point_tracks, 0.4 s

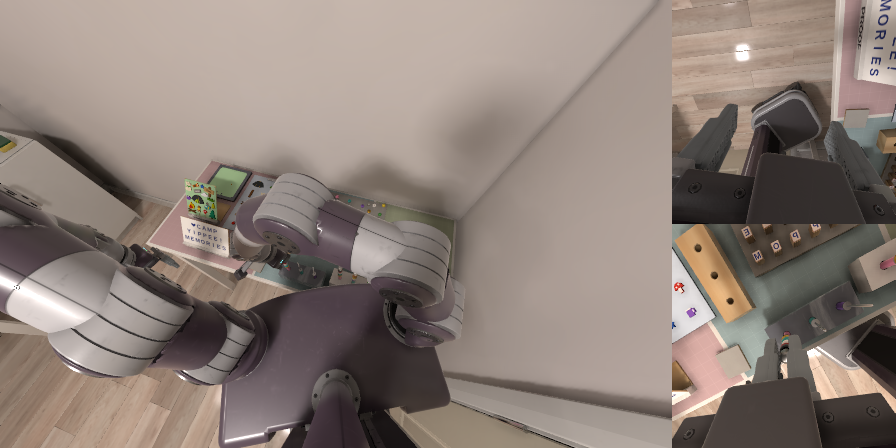R -167 104 742, 17 26 95, 81 52 -28, 12. L -487 149 636, -1 49 87, 56 -72 41, 94. Base. Camera 862, 0 -49 -87
0: (265.3, 250.1, 0.628)
1: (278.8, 252.8, 0.747)
2: (286.2, 258.4, 0.738)
10: (121.3, 262.6, 0.531)
11: (173.7, 261.2, 0.659)
12: (137.1, 295.5, 0.612)
base: (0.000, 0.000, 0.000)

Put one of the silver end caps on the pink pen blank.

0: (266.0, 249.8, 0.631)
1: (278.1, 251.7, 0.751)
2: (287.8, 259.0, 0.739)
10: (121.3, 262.5, 0.531)
11: (173.7, 261.1, 0.659)
12: (137.2, 295.4, 0.612)
